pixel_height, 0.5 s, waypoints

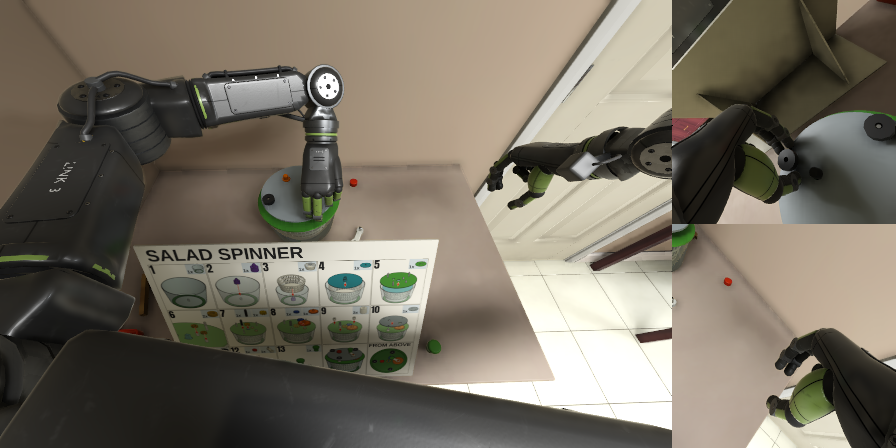R 327 365 315, 0 100 -1, -31 1 95, 33, tips 15 23 124, 24 71 125, 7 70 125, -10 40 66, -21 39 60. L -44 421 329, 0 100 1, 2 -1 100, 29, tips 15 -23 124, 24 -67 125, 6 -66 126, -10 -43 56, -22 -42 51. Base. Head 9 56. Camera 562, 0 83 56, 100 0 0

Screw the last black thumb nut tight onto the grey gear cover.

R504193197500500500501t500500500m500500500r500500500l500500500 L315205140500448499502t500499500i500497501m500497500r500502508l501502506 B500500500
